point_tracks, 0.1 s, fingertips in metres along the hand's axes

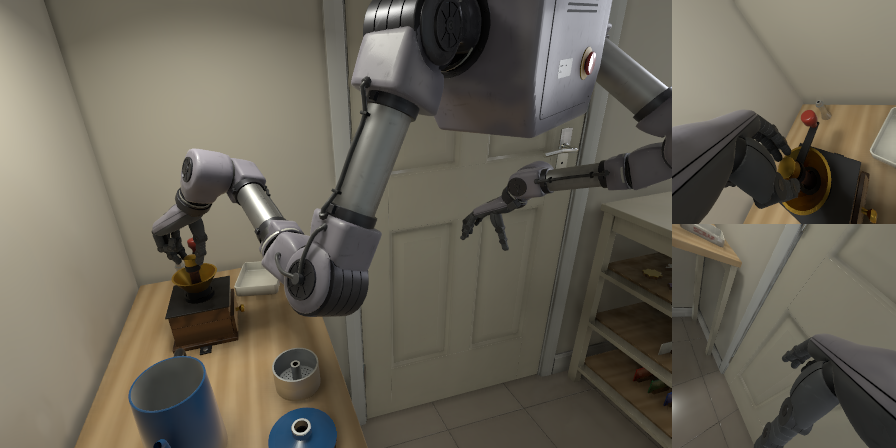R 412 45 1081, 7 91 40, -69 -25 68, 96, tips 15 -12 123, 26 105 124, 5 106 125, -16 106 122, -40 102 103. L -308 70 819, 6 92 39, 92 10 -38, 33, tips 15 -23 124, 23 -71 125, 5 -71 125, -11 -40 66, -27 -37 59. Base. Camera 1360, -7 -91 -41
0: (487.2, 198.8, 1.033)
1: (504.0, 245.3, 1.042)
2: (464.3, 233.7, 1.121)
3 thumb: (0.015, -0.012, 0.123)
4 index: (0.026, 0.105, 0.124)
5 middle: (0.005, 0.106, 0.125)
6 ring: (-0.016, 0.106, 0.122)
7 little: (-0.040, 0.102, 0.103)
10: (175.9, 202.8, 0.772)
11: (198.6, 257.9, 0.809)
12: (179.2, 254.6, 0.829)
13 thumb: (0.015, -0.023, 0.124)
14 index: (0.023, -0.071, 0.125)
15 middle: (0.005, -0.071, 0.125)
16 ring: (-0.011, -0.040, 0.066)
17 little: (-0.027, -0.037, 0.059)
base: (0.000, 0.000, 0.000)

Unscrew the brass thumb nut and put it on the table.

0: (487.1, 198.8, 1.032)
1: (503.9, 245.3, 1.042)
2: (464.2, 233.7, 1.121)
10: (176.1, 202.8, 0.772)
11: (193.9, 260.4, 0.800)
12: (184.9, 252.0, 0.839)
14 index: (0.023, -0.071, 0.126)
17 little: (-0.027, -0.038, 0.058)
